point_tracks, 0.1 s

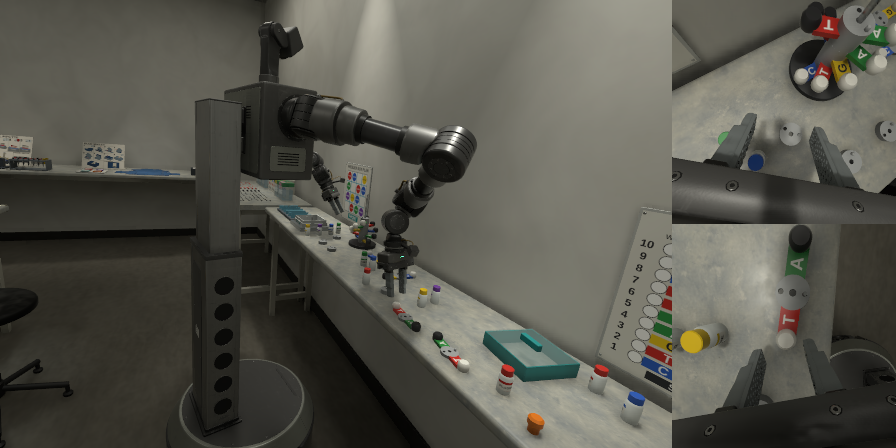R 181 201 992, 4 100 8, -79 8 -61, 42. L 17 -64 1675, 44 90 3, -34 20 -92, 58. Base. Camera 467, 9 -97 -24
0: (394.7, 250.7, 0.982)
1: (402.6, 288.4, 1.010)
2: (388.7, 292.6, 0.973)
10: (327.9, 188.9, 1.671)
11: (335.8, 211.6, 1.639)
12: (340.9, 209.0, 1.711)
base: (0.000, 0.000, 0.000)

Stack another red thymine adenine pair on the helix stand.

0: (394.7, 251.1, 0.982)
1: (402.6, 288.8, 1.010)
2: (388.7, 293.1, 0.972)
10: (327.9, 188.9, 1.671)
11: (335.8, 211.6, 1.639)
12: (340.9, 209.1, 1.711)
